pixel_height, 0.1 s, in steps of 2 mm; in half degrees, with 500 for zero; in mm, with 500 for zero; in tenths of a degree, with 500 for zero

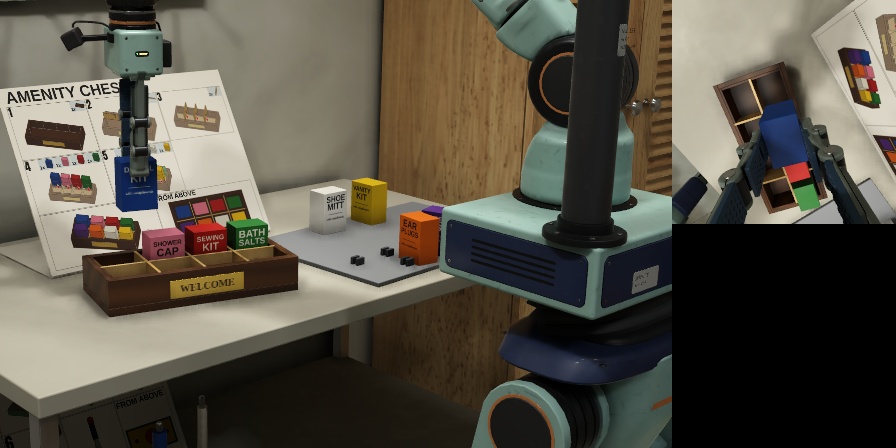R -277 334 1552, -1 100 0, -41 -1 91, 36. Base. Camera 1389, 1 26 96, 100 -2 0

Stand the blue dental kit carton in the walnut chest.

R117168521500494500495
